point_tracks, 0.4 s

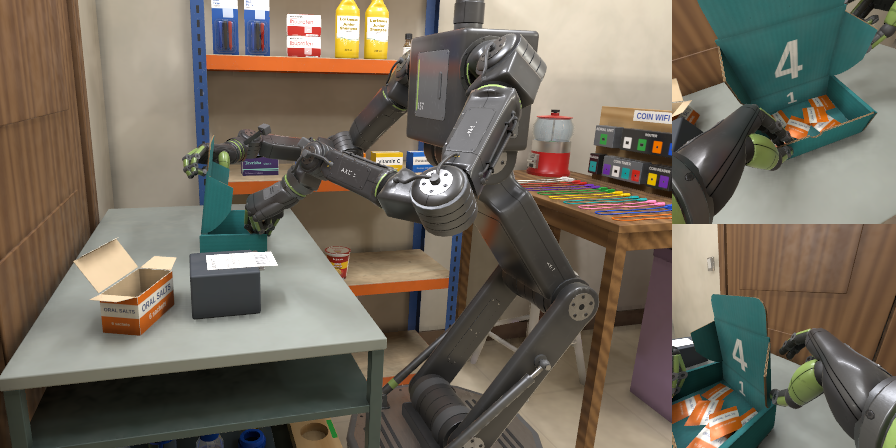R -309 -107 1276, -4 83 -56, -71 -42 -57, 57, tips 11 11 124, 24 83 125, 7 83 125, -10 40 66, -21 40 59. L -155 15 1158, -11 75 65, 98 -2 18, 0, tips 15 -40 124, 23 -51 126, 5 -51 124, -10 -43 56, -22 -42 51. Base. Camera 372, 2 -97 -26
0: (213.7, 141.2, 1.344)
1: (218.9, 185.8, 1.298)
2: (191.4, 170.6, 1.254)
3: (0.011, 0.011, 0.124)
4: (0.024, 0.083, 0.125)
5: (0.007, 0.083, 0.125)
6: (-0.010, 0.040, 0.066)
7: (-0.021, 0.040, 0.059)
10: (264.3, 186.0, 1.080)
11: (267.8, 230.0, 1.159)
12: (258.5, 230.2, 1.156)
13: (0.015, -0.040, 0.124)
14: (0.023, -0.051, 0.126)
15: (0.005, -0.051, 0.124)
16: (-0.010, -0.043, 0.056)
17: (-0.022, -0.042, 0.051)
base: (0.000, 0.000, 0.000)

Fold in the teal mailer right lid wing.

0: (216.6, 142.4, 1.324)
1: (222.2, 187.6, 1.277)
2: (194.3, 172.3, 1.234)
3: (0.018, 0.010, 0.124)
4: (0.023, 0.083, 0.125)
5: (0.006, 0.083, 0.125)
10: (264.5, 190.6, 1.082)
11: (268.7, 234.5, 1.162)
12: (259.2, 234.8, 1.158)
13: (0.020, -0.075, 0.104)
14: (0.018, -0.032, 0.116)
15: (0.005, -0.035, 0.115)
16: (-0.010, -0.044, 0.056)
17: (-0.021, -0.042, 0.051)
base: (0.000, 0.000, 0.001)
